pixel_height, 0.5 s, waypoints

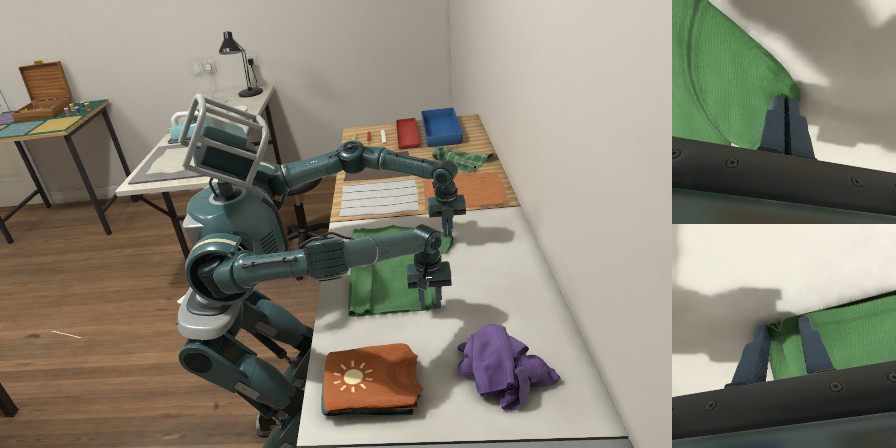R 123 936 1091, 1 100 1, -100 0 7, 30. L 225 924 1407, 0 100 0, 100 0 -7, 2. Base. Camera 950, -7 51 86, 99 14 0

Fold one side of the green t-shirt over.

R429303012500500500495 L447231026499500500503 B500500500
